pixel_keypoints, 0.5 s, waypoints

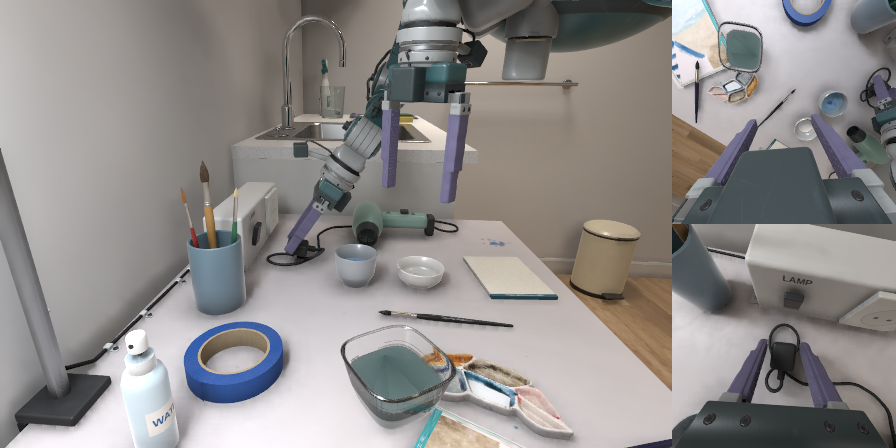R -81 31 710, -57 78 27, -2 -35 94, 48. L 100 -49 469, -1 94 34, -65 -27 71, 80. Camera 1057, 1 -94 -34

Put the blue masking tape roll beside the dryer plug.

R499427407460523380453506367 L587286500
